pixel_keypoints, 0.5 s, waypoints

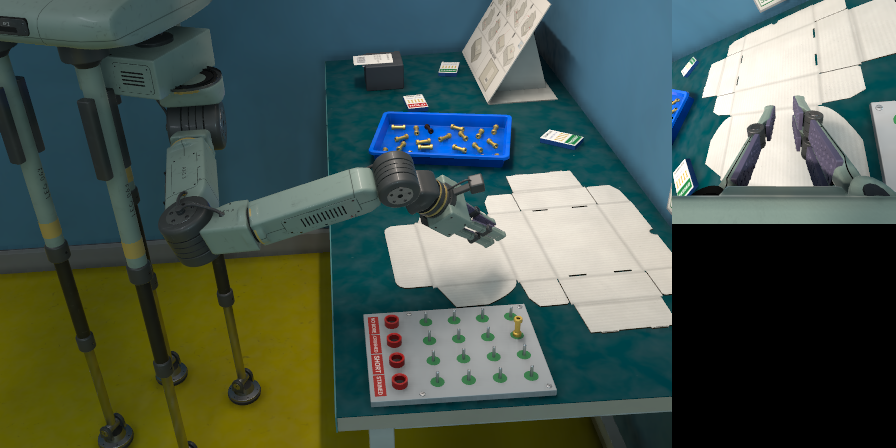R 273 9 1351, 72 33 61, 11 81 -57, 22. Base. Camera 839, -7 -85 -53

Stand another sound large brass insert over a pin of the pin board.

R625372604640411611637437616 B500500500
